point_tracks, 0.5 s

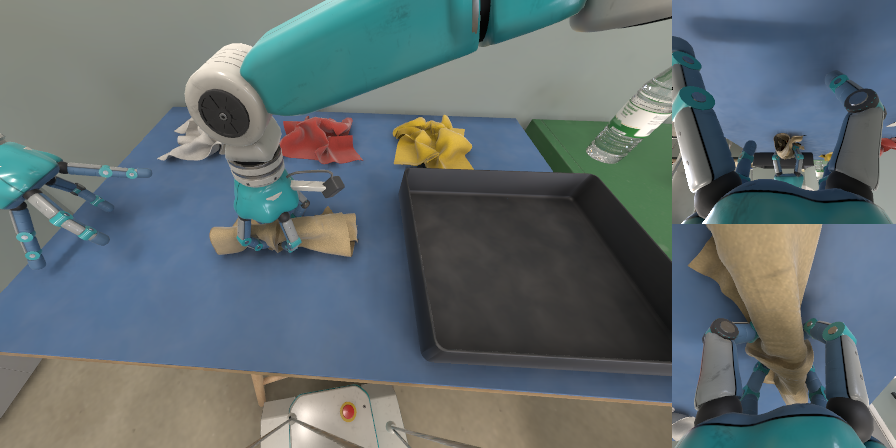R -91 18 400, 0 63 77, -74 52 -43, 35, tips 0 -28 120, 22 0 119, 0 20 118, -19 0 119. L -351 -6 383, 46 58 68, -57 -39 72, 109, tips 0 62 123, 96 0 108, 0 -61 123, -94 0 111. Base. Head -9 52. Camera 343, 0 -62 -78
0: (259.9, 174.6, 0.307)
1: (291.4, 225.3, 0.411)
2: (262.1, 244.0, 0.388)
3: (0.000, -0.028, 0.120)
4: (0.022, 0.000, 0.119)
5: (0.000, 0.020, 0.118)
6: (-0.019, 0.000, 0.119)
10: (-7.7, 159.5, 0.302)
11: (104.9, 204.6, 0.430)
12: (97.3, 237.6, 0.336)
13: (0.000, 0.062, 0.123)
14: (0.096, 0.000, 0.108)
15: (0.000, -0.061, 0.123)
16: (-0.094, 0.000, 0.111)
base: (0.000, 0.000, 0.000)
head: (-0.150, 0.902)

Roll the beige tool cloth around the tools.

0: (261.3, 176.1, 0.309)
1: (287.0, 229.5, 0.409)
2: (268.7, 241.2, 0.394)
3: (0.000, -0.016, 0.117)
4: (0.004, 0.000, 0.113)
5: (0.000, 0.003, 0.114)
6: (-0.002, 0.000, 0.112)
10: (-7.4, 159.4, 0.302)
11: (105.0, 204.4, 0.430)
12: (97.4, 237.5, 0.336)
14: (0.096, 0.000, 0.109)
15: (0.000, -0.062, 0.123)
16: (-0.096, 0.000, 0.109)
